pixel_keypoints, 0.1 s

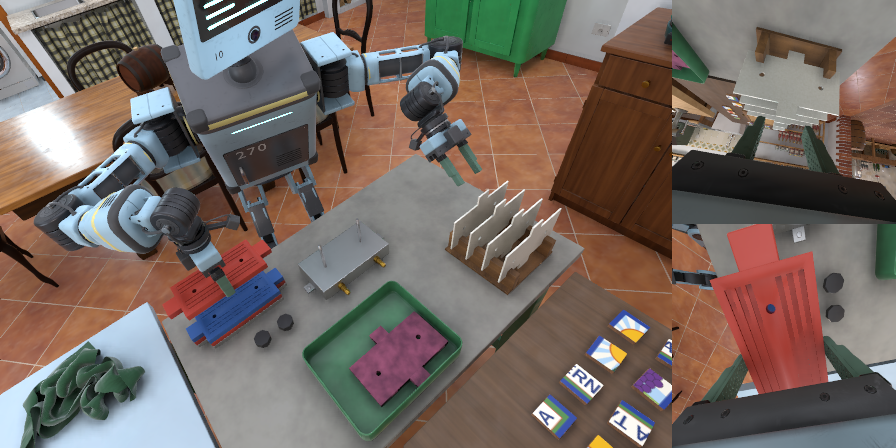R -266 117 834, 15 67 73, 61 52 -60, 100. L 316 -119 883, 55 83 1, 79 -53 32, 52. Base. Camera 810, -14 -66 -73

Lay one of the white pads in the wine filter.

R360526499373554496393597503 L605369501642420502623442501 B500500500
